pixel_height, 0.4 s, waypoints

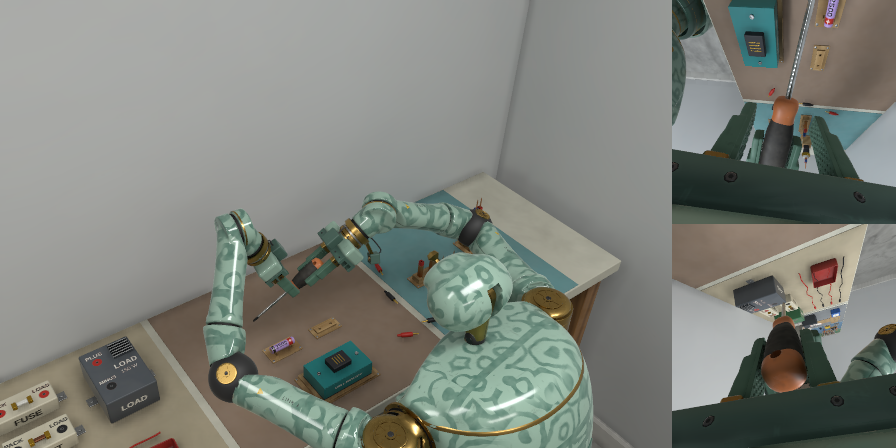R -37 1083 1214, -74 58 -35, 42 -1 -91, 33. L -80 1087 1193, 48 85 22, -41 -1 91, 55. Base. Camera 1373, 1 61 79, 100 -2 0

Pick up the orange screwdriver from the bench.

R308274290492510492467 L270297276502522520500 B500500500
